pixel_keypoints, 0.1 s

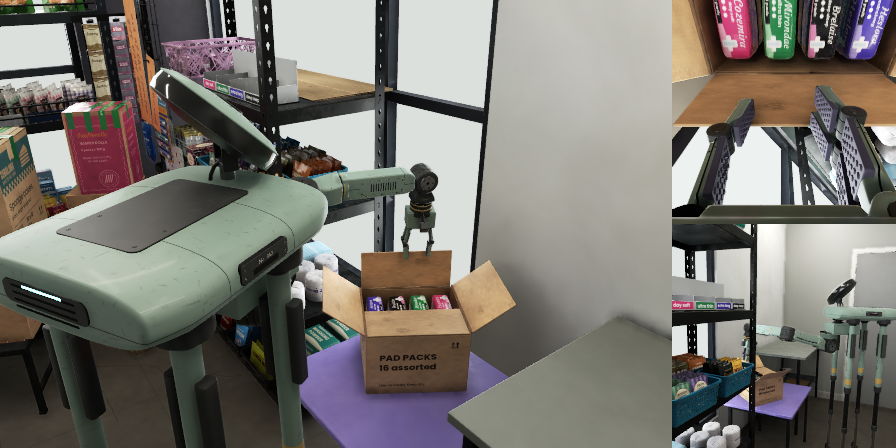R 248 81 1691, 1 86 51, -100 2 -2, 56. Base. Camera 1641, -2 -92 -40

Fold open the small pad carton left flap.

R580494524588541528567541529 B500500500
